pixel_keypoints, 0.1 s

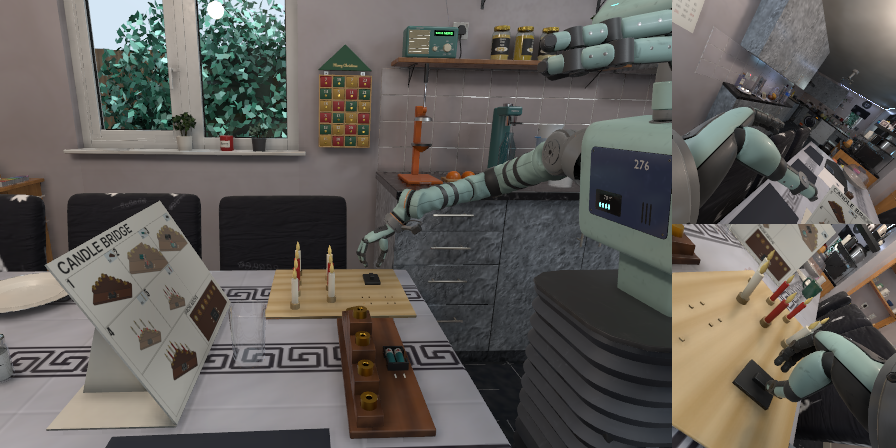R 102 110 1156, -8 96 25, -100 -7 -7, 22, tips 13 22 104, 20 57 105, 6 56 105. L 166 -120 304, -87 1 49, 48 -18 86, 81, tips 13 10 103, 18 -89 104, 3 -89 105. Base. Camera 464, 2 -97 -26

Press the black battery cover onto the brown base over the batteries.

R539496499540557499529557500t500500500i499500500m500501500 L900198501 B500500500
